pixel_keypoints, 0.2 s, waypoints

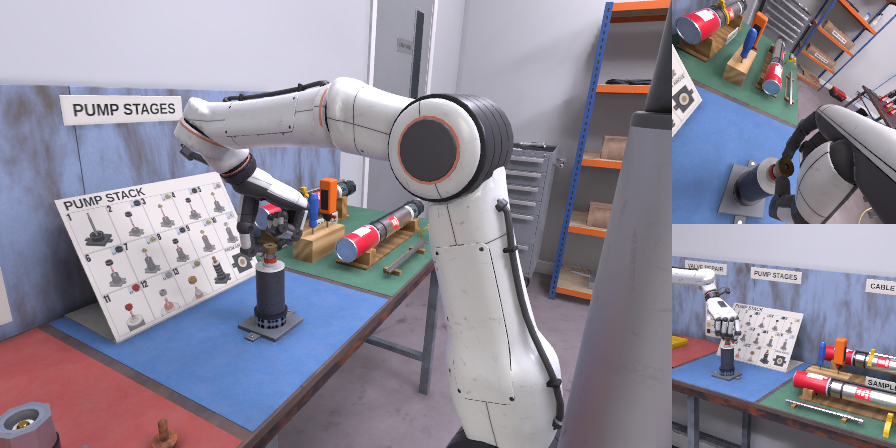R -131 61 857, -3 95 30, 72 -19 67, 14, tips 21 41 154, 27 89 156, 9 64 89, -14 61 79, -31 59 72. Camera 1281, 3 -95 -30

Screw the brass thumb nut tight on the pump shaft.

R435449495427539492444532498t500498500i500501500m500500500r500500500l501500500
